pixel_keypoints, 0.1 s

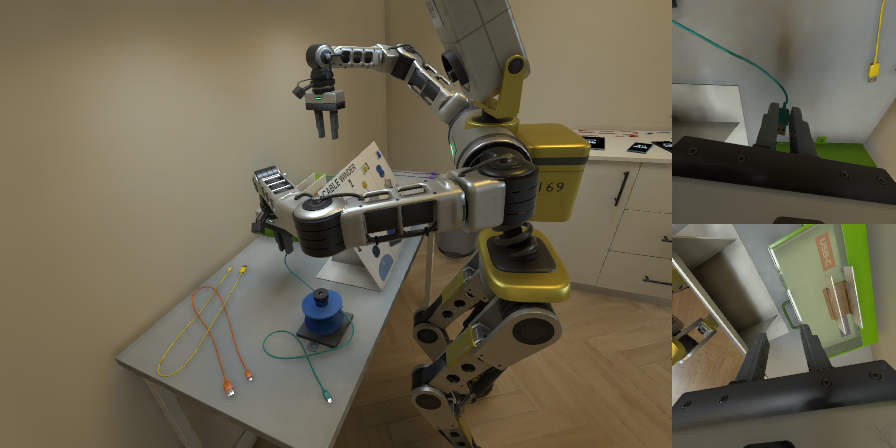R -23 -269 983, 10 87 49, -79 -23 56, 40. L -137 64 893, 10 79 61, -83 -27 49, 15. Base. Camera 575, -10 -87 -49

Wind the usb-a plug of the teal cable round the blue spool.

R487302500499366500484364500 L431474534434525527439528537 B500500500
